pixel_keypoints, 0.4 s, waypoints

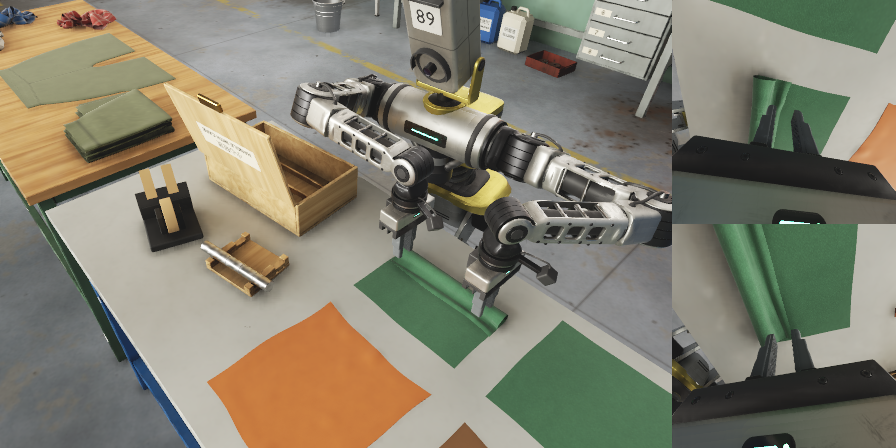R 142 51 1037, 0 75 66, -75 44 -50, 21. L 277 152 920, 0 76 66, -75 44 -50, 23. Base. Camera 780, 0 -76 -66

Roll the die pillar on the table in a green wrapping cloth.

R577466517586527512566547502 L666550516635621518655596528 B500500500
